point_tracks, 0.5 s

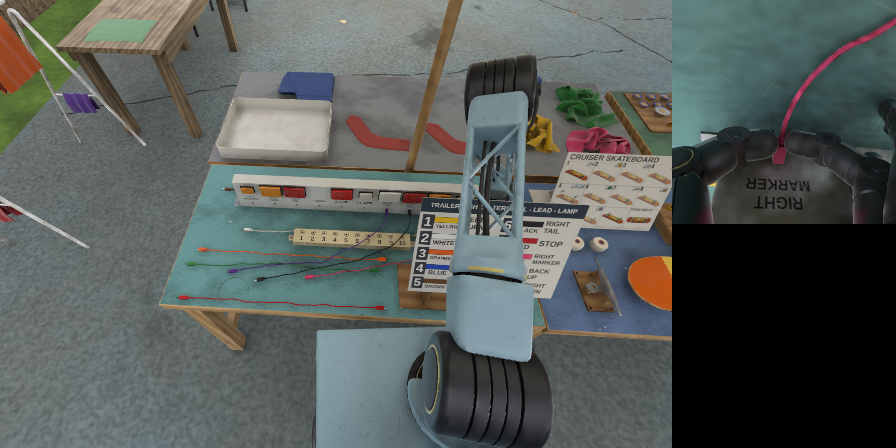R 470 -18 1248, -8 26 96, -99 5 -9, 4, tips 0 -17 158, 30 95 176, 0 10 161, -30 94 177. Base. Head -2 57. Camera 1908, 0 -55 -83
0: (470.0, 209.3, 1.132)
1: (458.1, 218.4, 1.249)
2: (452.1, 218.6, 1.247)
3: (0.000, -0.017, 0.158)
4: (0.030, 0.095, 0.176)
5: (0.000, 0.010, 0.161)
6: (-0.030, 0.094, 0.177)
base: (0.000, 0.000, 0.000)
head: (-0.027, 0.988)

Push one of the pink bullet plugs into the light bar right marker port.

0: (469.5, 208.4, 1.135)
1: (456.8, 217.6, 1.252)
2: (452.0, 217.9, 1.250)
3: (0.000, -0.010, 0.153)
4: (0.030, 0.094, 0.176)
5: (0.000, -0.003, 0.153)
6: (-0.030, 0.095, 0.176)
head: (-0.029, 0.987)
